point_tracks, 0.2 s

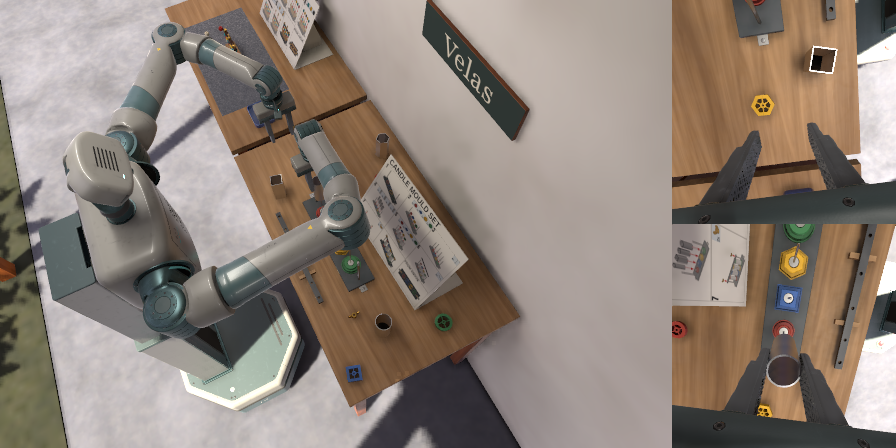R -59 -130 1489, 6 45 89, -90 41 -15, 37. L -189 -314 1594, 6 45 89, -90 42 -15, 60. Base. Camera 2335, -6 -45 -89
0: (313.3, 162.3, 1.382)
1: (324.8, 179.8, 1.493)
2: (309.2, 186.7, 1.484)
10: (274.8, 110.7, 1.487)
11: (270.5, 138.0, 1.588)
12: (291.3, 129.1, 1.600)
base: (0.000, 0.000, 0.000)

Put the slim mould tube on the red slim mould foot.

0: (315.2, 172.6, 1.433)
1: (325.0, 189.1, 1.544)
2: (312.6, 194.7, 1.537)
10: (274.9, 110.8, 1.487)
11: (270.6, 138.0, 1.588)
12: (291.4, 129.1, 1.600)
